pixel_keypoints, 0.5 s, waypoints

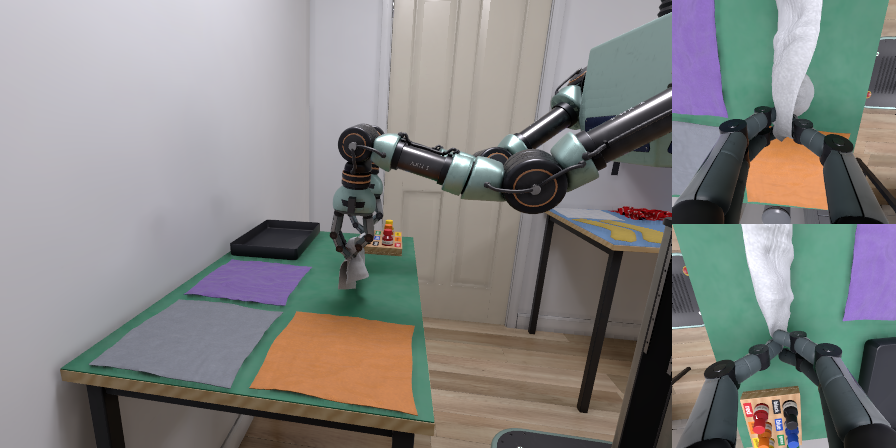R 69 10 995, -10 98 16, -98 -13 17, 0, tips 0 -12 143, 12 -4 145, -12 1 143. L 32 56 809, -6 92 39, 98 13 -17, 0, tips 0 8 146, 12 -4 147, -12 -5 147. Base. Camera 386, 2 -97 -24

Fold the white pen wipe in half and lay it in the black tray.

R521425497514492497507488497t500517492i500485492m500489494 L509444491502522497493518496t500474484i500520489m500520489
